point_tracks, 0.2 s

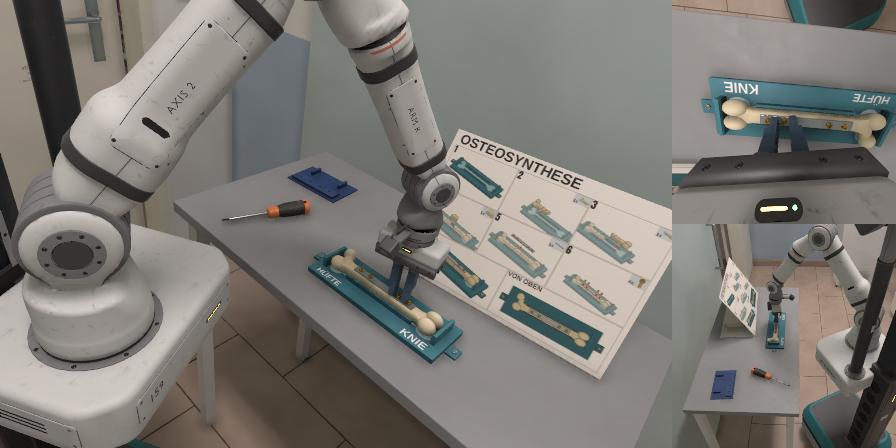R 114 120 827, -13 82 56, -82 -40 40, 14. Base. Camera 596, 12 -82 -56
0: (414.1, 236.2, 0.760)
1: (407.5, 294.6, 0.820)
2: (390.7, 285.7, 0.834)
base: (0.000, 0.000, 0.000)

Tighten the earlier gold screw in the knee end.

0: (414.4, 235.0, 0.759)
1: (410.0, 294.4, 0.818)
2: (388.8, 283.9, 0.834)
base: (0.000, 0.000, -0.001)
